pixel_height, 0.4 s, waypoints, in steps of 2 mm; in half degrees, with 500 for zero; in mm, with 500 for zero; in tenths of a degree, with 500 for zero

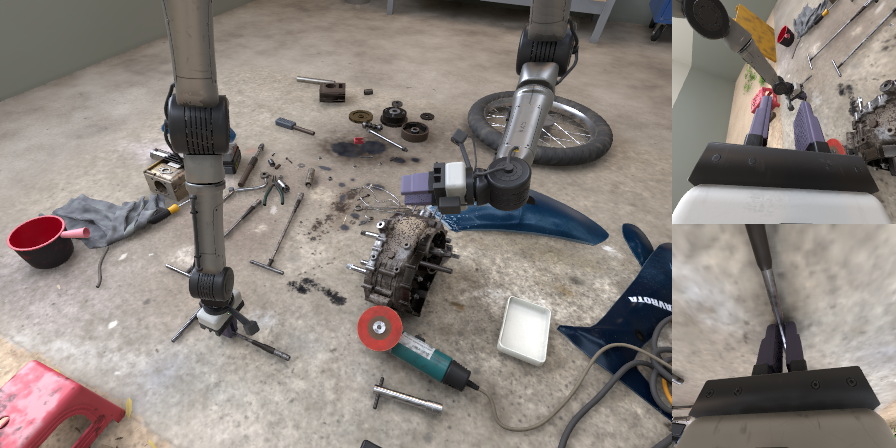R -258 822 523, 0 100 0, -43 0 -90, 8. L 142 464 598, -94 26 23, 32 88 34, 30. Base. Camera 839, 0 68 74, 100 0 0

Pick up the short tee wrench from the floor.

R222313038500500500492 L408189187 B500500500
